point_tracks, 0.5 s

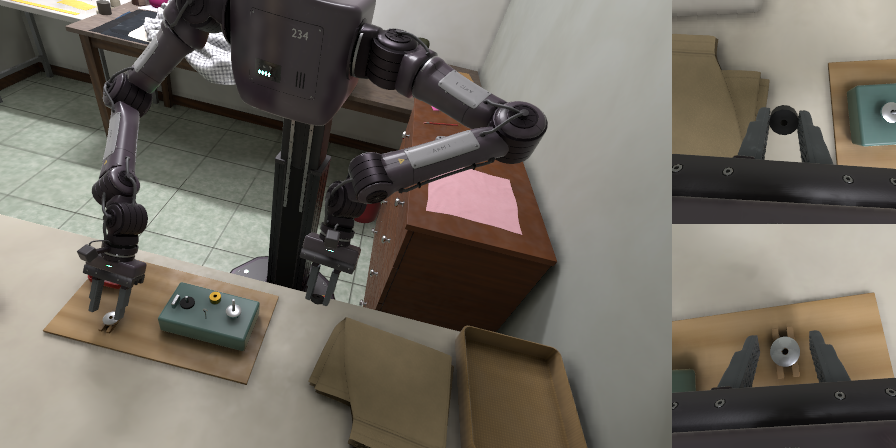R -502 188 843, -27 96 12, -96 -28 7, 49. L -36 149 793, -27 95 18, -94 -30 15, 27. Camera 840, 17 -72 -67
0: (117.0, 256.8, 0.828)
1: (120.4, 313.1, 0.840)
2: (91.5, 303.9, 0.845)
10: (333.1, 240.7, 0.772)
11: (306.9, 291.5, 0.797)
12: (328.2, 298.9, 0.790)

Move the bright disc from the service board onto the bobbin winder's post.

0: (119.6, 264.2, 0.845)
1: (123.0, 319.4, 0.857)
2: (94.6, 310.3, 0.862)
10: (333.2, 240.7, 0.772)
11: (309.5, 292.4, 0.796)
12: (325.5, 298.0, 0.791)
